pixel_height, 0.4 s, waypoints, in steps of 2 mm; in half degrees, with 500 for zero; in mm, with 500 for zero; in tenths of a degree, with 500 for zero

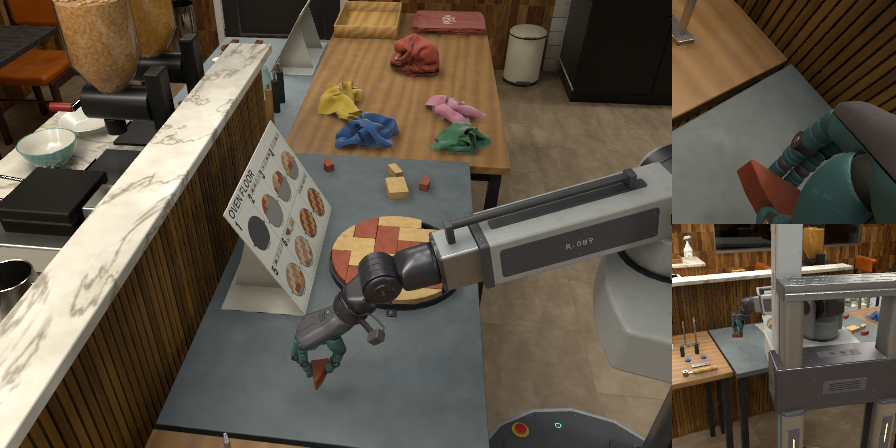R -50 872 739, 0 100 0, -100 0 -7, 22, tips 16 28 121, 23 64 122, 6 66 123, -8 28 69, -17 30 59. Base. Camera 1745, -1 59 81, 100 2 0

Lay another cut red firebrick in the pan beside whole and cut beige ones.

R339359437499431500485t501523492i499491497m499486495r500500496l500501498 B500500500
